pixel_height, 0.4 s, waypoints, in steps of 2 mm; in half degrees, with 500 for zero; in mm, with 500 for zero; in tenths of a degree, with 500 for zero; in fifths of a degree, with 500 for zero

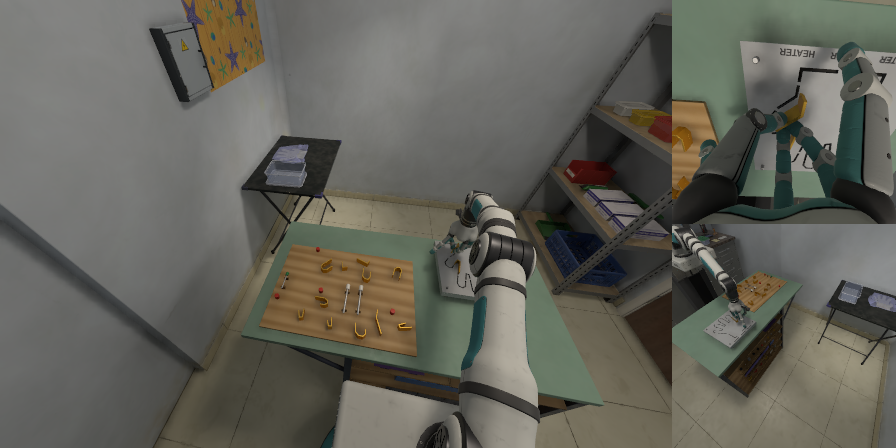R 501 794 667, 0 100 -1, 50 -1 -87, 1, tips 0 -7 145, 89 -29 145, 5 7 147, -6 7 146, -100 -33 140. Base. Head 11 44. Camera 1714, 0 70 72, 100 0 0

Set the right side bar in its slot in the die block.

R453248457496500496505t500519486i501500500m488484487r511484488l500500500 B500500500
